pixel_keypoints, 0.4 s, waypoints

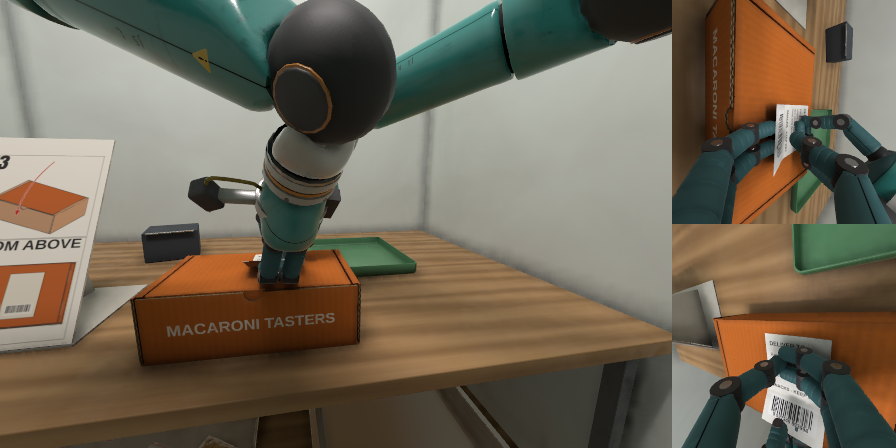R -94 40 413, -49 87 8, 86 46 22, 0, tips 0 -6 145, 12 2 145, -12 2 145. L -78 37 338, -32 51 80, -11 -86 51, 13, tips 0 15 145, 12 -16 147, -12 -14 146. Base. Head 1 10. Camera 208, 0 -98 -18

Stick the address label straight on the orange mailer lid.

R475438500432536499444544499t500502499i500500500m500501501 L456456470438522482437563474t500501500i500501500m500495501 B500500500
